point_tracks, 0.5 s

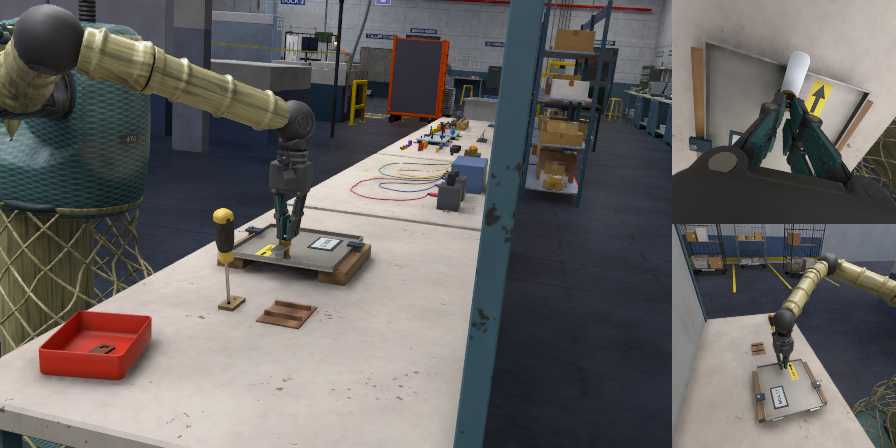R -103 11 1461, -7 97 25, -96 -14 25, 9. Camera 466, 7 -97 -24
0: (290.2, 173.4, 1.431)
1: (293.6, 229.2, 1.457)
2: (280.9, 227.4, 1.464)

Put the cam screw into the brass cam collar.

0: (290.2, 173.6, 1.430)
1: (296.9, 229.9, 1.455)
2: (277.6, 227.0, 1.466)
